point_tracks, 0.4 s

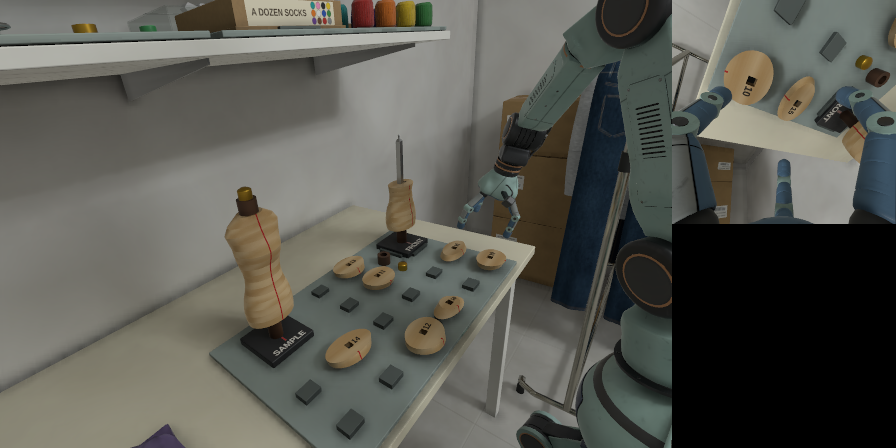R 391 -7 941, -14 81 57, -78 -45 44, 120, tips 0 -68 147, 59 34 147, -59 34 147. Base. Camera 569, -10 -90 -41
0: (499.2, 181.2, 0.872)
1: (506.7, 232.4, 0.910)
2: (456.4, 208.9, 0.971)
3: (0.000, -0.068, 0.147)
4: (0.059, 0.034, 0.147)
5: (-0.059, 0.034, 0.147)
base: (0.000, 0.000, 0.000)

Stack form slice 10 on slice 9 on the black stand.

0: (520.0, 205.9, 0.868)
1: (527.4, 256.5, 0.905)
2: (475.0, 231.8, 0.967)
4: (0.060, 0.034, 0.147)
